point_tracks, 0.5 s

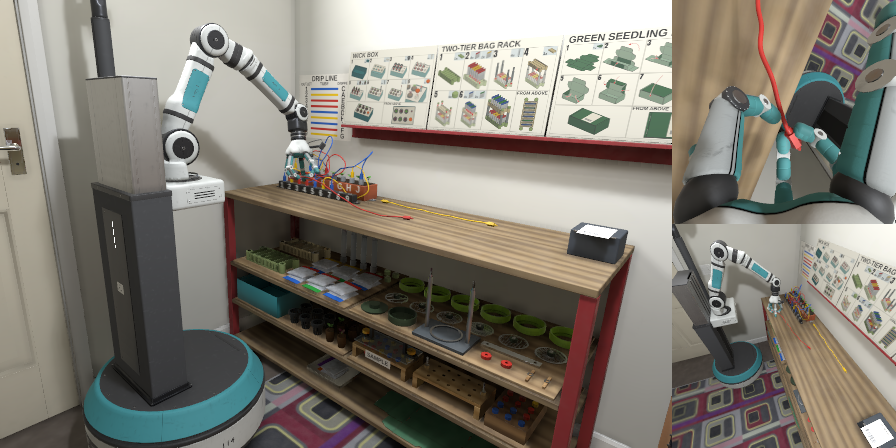R -134 -171 1645, 7 100 -1, -96 6 -28, 22, tips 0 -19 133, 113 -37 129, 12 15 132, -12 15 132, -112 -36 130. Base. Camera 1173, 2 -96 -27
0: (298.0, 147.3, 1.646)
1: (305.5, 178.2, 1.651)
2: (294.8, 178.6, 1.640)
3: (0.000, -0.019, 0.133)
4: (0.113, -0.037, 0.129)
5: (0.012, 0.015, 0.132)
6: (-0.012, 0.015, 0.132)
7: (-0.112, -0.036, 0.130)
base: (0.000, 0.000, 0.000)

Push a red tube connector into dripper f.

0: (263.6, 139.6, 1.667)
1: (281.0, 165.8, 1.694)
2: (275.5, 168.7, 1.681)
3: (0.000, -0.018, 0.132)
5: (-0.004, 0.013, 0.124)
6: (0.003, 0.014, 0.126)
7: (-0.113, -0.037, 0.129)
